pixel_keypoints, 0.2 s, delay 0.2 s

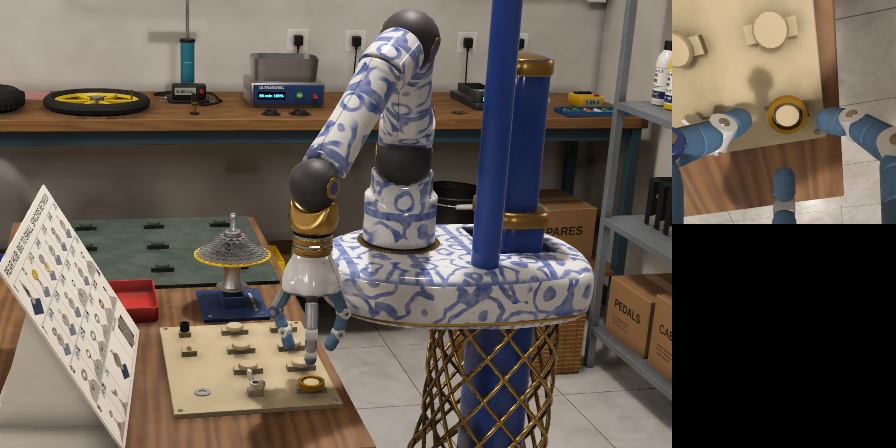R -39 184 1549, -3 96 28, 89 16 -44, 54, tips 0 -35 146, 31 17 147, -30 18 147. Base. Camera 689, 4 -96 -28

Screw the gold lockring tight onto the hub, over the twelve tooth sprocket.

R476595502450700499499713506t500500500i500500501m500499500 B500500500
